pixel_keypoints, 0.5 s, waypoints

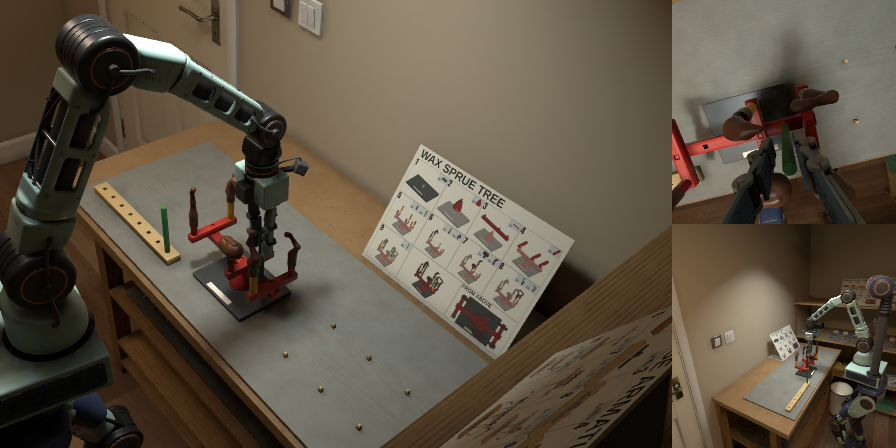R -151 37 1481, -7 77 63, 67 50 -55, 25. Base. Camera 1164, 8 -77 -63

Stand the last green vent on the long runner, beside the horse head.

R418399466411465468426482467 B499500500
